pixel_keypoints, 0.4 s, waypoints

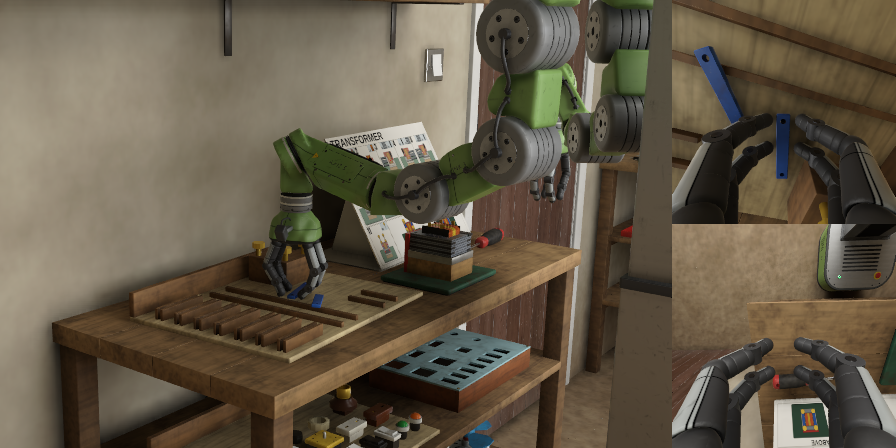R 480 -67 2136, -2 97 22, -59 17 -79, 22, tips 18 -19 147, 18 19 147, -18 19 147, -18 -19 146. L -77 119 1766, -3 98 22, -95 -9 30, 24, tips 19 20 147, 18 -20 147, -18 -20 147, -18 20 147. Base. Camera 536, 2 -97 -22

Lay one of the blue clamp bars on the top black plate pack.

R714376500714452501705456499t500499500i500500500m500500500r500500501 L459500500451592499465595501t500492500i500509500m500508500r500492500 B500500500
